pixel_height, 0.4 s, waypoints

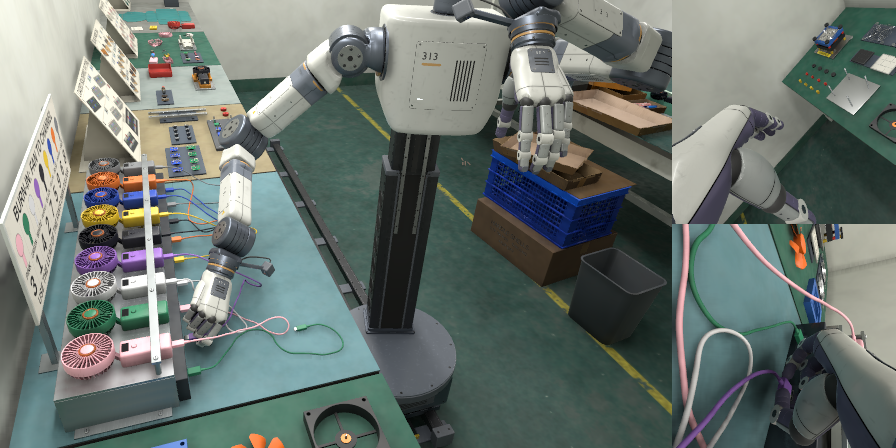R -252 775 754, -54 81 -21, 28 -7 -96, 4, tips 17 33 106, 19 60 108, 6 45 62, -10 43 56, -22 42 51. L 277 293 691, 0 100 0, -4 0 100, 96, tips 15 12 123, 21 -106 124, 4 -106 125, -13 -107 122, -28 -104 102. Base. Camera 791, 3 54 84, 100 -5 0

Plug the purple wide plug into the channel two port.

R193337016500500500496t501508497i502491495m500499501r500500500l501499501 L513145497 B500500500
